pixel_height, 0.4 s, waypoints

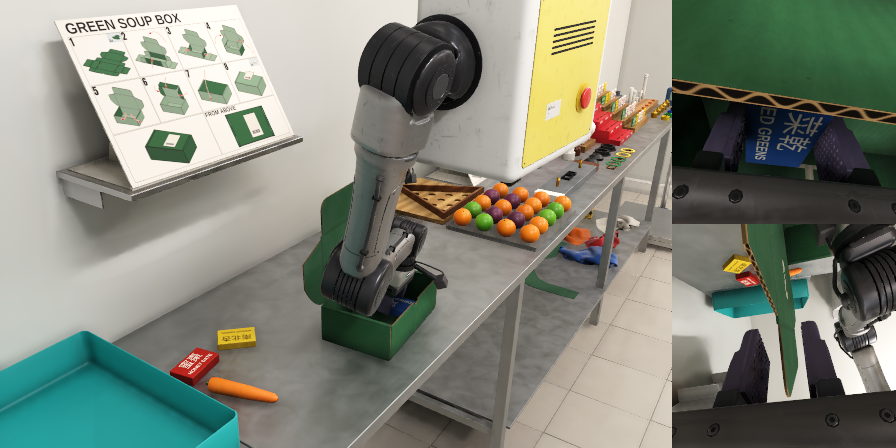R 98 499 1382, -39 64 -66, 86 0 -51, 30. L 118 729 1260, -18 98 10, -50 0 -86, 55. Base. Camera 763, 0 39 92, 100 0 0

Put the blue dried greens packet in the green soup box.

R378187264500500500500 L388304023500500500515 B500500500
